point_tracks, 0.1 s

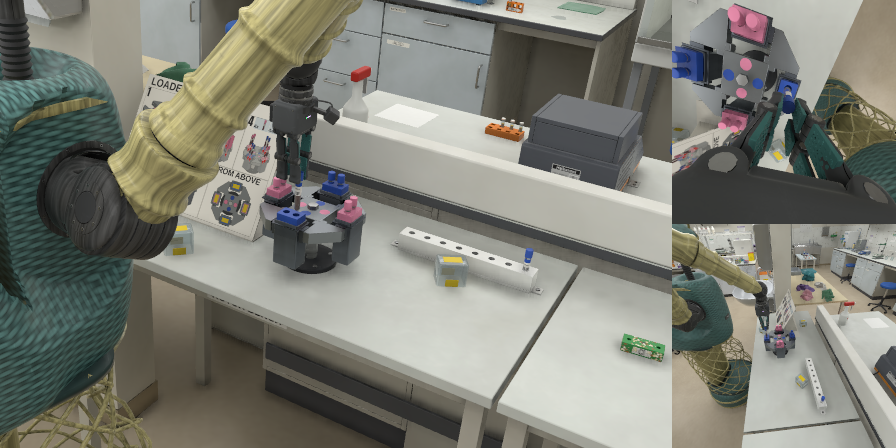R -85 -105 1565, -7 88 47, -50 37 -78, 15. Base. Camera 881, 7 -88 -46
0: (294.5, 111.3, 1.509)
1: (296.2, 166.5, 1.578)
2: (286.7, 172.2, 1.551)
base: (0.000, 0.000, 0.000)

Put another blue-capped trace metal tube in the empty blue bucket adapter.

0: (293.9, 117.5, 1.514)
1: (295.0, 172.6, 1.581)
2: (286.8, 177.6, 1.558)
